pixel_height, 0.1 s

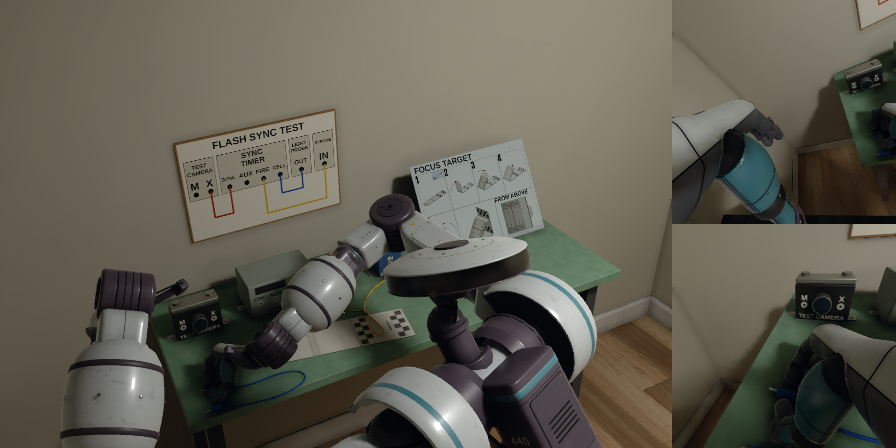R -372 1161 1222, -51 83 -23, -42 0 91, 14, tips 24 34 134, 26 82 136, 9 55 93. L -436 836 959, 0 100 0, 72 0 -69, 119, tips 22 14 152, 30 -130 154, 6 -130 154. Base. Camera 1162, -3 50 86, 100 6 0

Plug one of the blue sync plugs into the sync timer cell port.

R210390000500500500499t498500500i500498499m500500500 L127362325 B500500500
